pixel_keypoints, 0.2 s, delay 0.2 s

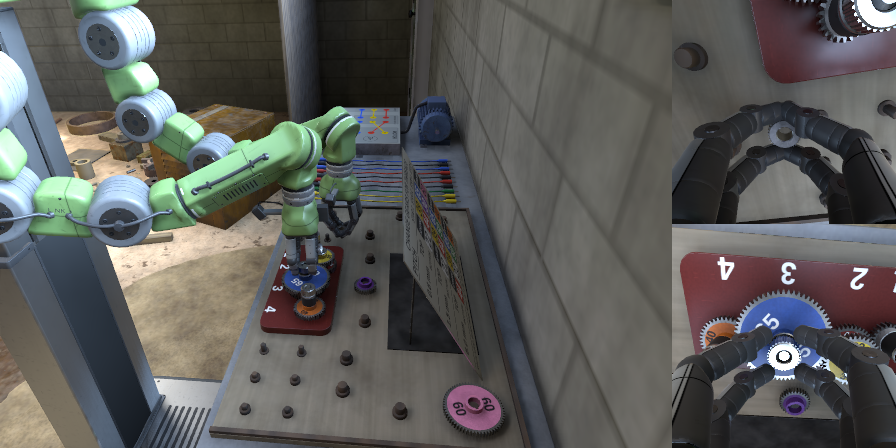R -63 81 937, 3 85 53, 2 -53 85, 16, tips 19 -17 147, 18 16 147, -18 16 147, -18 -16 147. L 14 11 1120, 4 85 52, -96 -12 27, 0, tips 20 3 145, 18 -6 146, -18 -3 143, -18 3 144. Base. Camera 656, -4 -85 -53

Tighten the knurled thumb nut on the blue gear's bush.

R464482499473562508462554491t500500500i500500500m500500500r500499500 L503439500t499477484i500536474m500531478r500466475 B500500500
